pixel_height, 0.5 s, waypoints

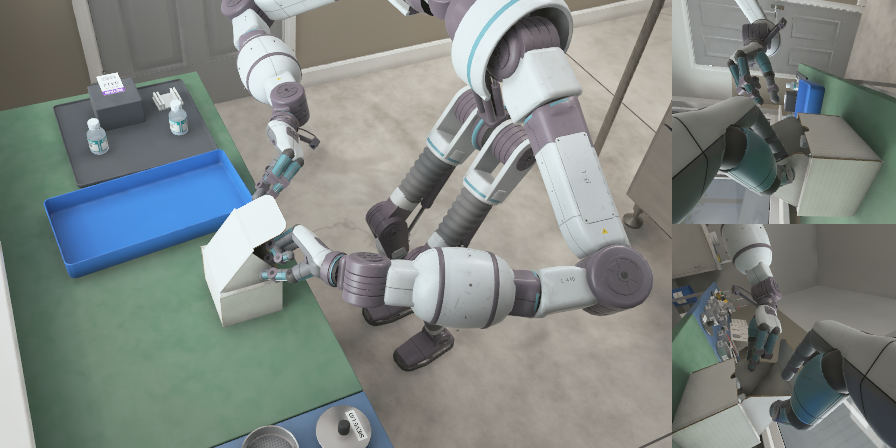R -97 1055 1068, -48 50 -72, 40 -61 -68, 20, tips 21 30 154, 22 87 155, 9 55 93. L -82 1094 904, -81 59 1, 17 25 -95, 0, tips 22 -46 153, 25 -66 155, 9 -56 80. Base. Camera 1234, 4 73 68, 100 -5 0

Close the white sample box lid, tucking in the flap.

R275179228457531464500t500501500i500500500m500500500 L265267139t501496499i501505498m500500500 B500500500
